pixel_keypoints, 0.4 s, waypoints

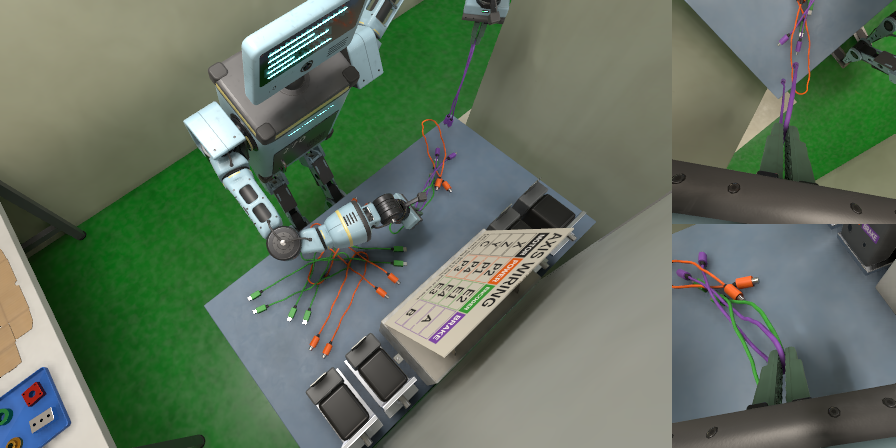R 273 -38 1235, 60 2 80, 51 76 -40, 6. L 414 -547 1094, 8 39 92, -97 -20 17, 5. Base. Camera 1198, -7 -43 -90

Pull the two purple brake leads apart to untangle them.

R564479500579479498581484501 L650166500634223499640223500
